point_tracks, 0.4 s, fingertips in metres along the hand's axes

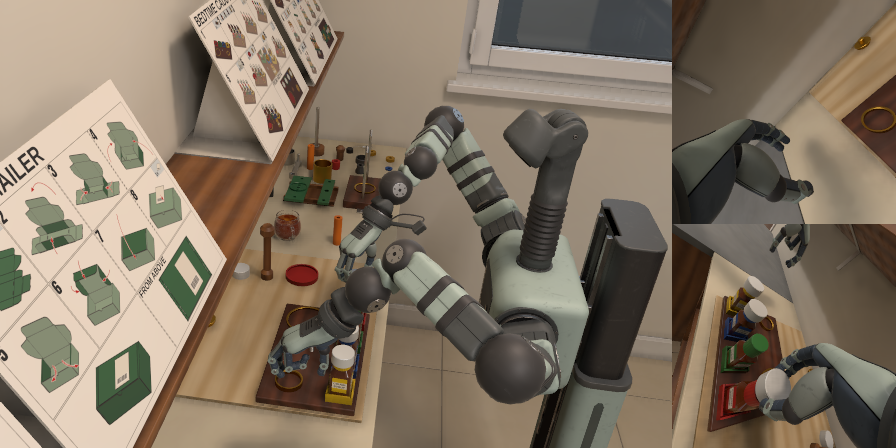R 43 108 1456, -6 86 50, -79 26 -55, 35, tips 13 14 104, 20 62 105, 5 62 105, -8 36 47. L -58 242 1157, -6 86 50, 100 4 5, 54, tips 13 -6 104, 20 -73 105, 5 -72 106, -8 -34 55. Base. Camera 977, 6 -86 -51
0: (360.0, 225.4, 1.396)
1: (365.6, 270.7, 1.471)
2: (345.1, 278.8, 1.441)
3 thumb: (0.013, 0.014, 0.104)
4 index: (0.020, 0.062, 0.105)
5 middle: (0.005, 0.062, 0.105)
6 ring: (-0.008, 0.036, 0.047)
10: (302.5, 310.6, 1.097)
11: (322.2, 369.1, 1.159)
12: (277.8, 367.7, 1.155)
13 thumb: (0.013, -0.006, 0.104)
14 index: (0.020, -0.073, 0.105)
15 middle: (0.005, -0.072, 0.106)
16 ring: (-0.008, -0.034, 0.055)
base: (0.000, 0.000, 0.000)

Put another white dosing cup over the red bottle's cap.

0: (359.0, 231.4, 1.406)
1: (363.0, 277.4, 1.477)
2: (347.9, 283.6, 1.454)
3 thumb: (0.014, 0.031, 0.100)
4 index: (0.019, 0.053, 0.103)
5 middle: (0.005, 0.055, 0.103)
10: (302.4, 310.8, 1.097)
11: (322.2, 369.2, 1.158)
12: (277.6, 367.9, 1.155)
